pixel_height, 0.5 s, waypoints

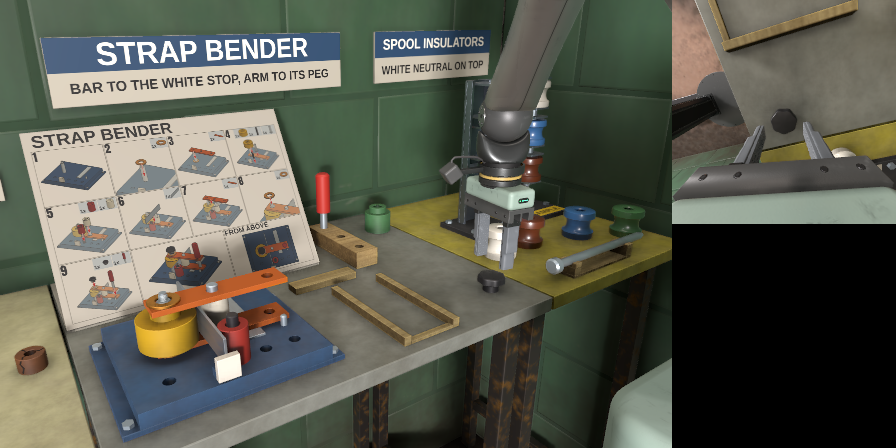R 249 341 808, 0 100 0, -38 0 92, 54. Camera 404, -1 33 94, 100 2 0

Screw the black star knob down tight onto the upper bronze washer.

R490275025501500499500
